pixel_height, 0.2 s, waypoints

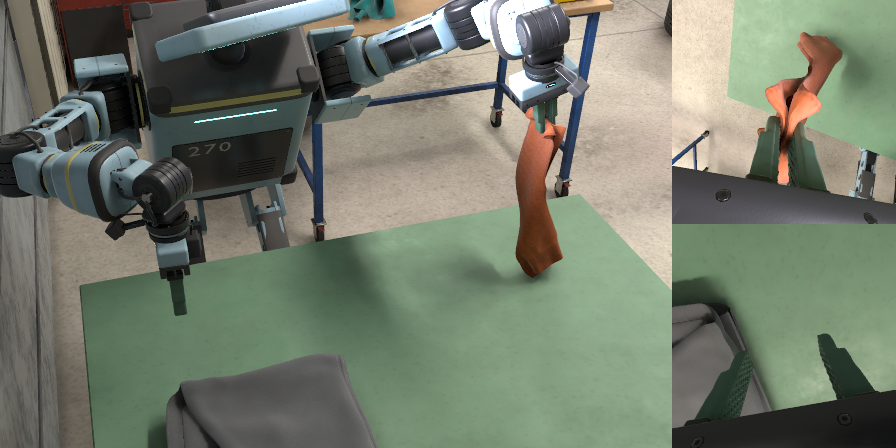R -264 927 1075, 2 100 -9, -24 9 97, 61. L 379 762 1359, 20 96 20, -92 25 -29, 9. Base. Camera 1091, 0 59 81, 100 0 0

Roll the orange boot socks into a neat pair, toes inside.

R178295164 L541125325500500500498
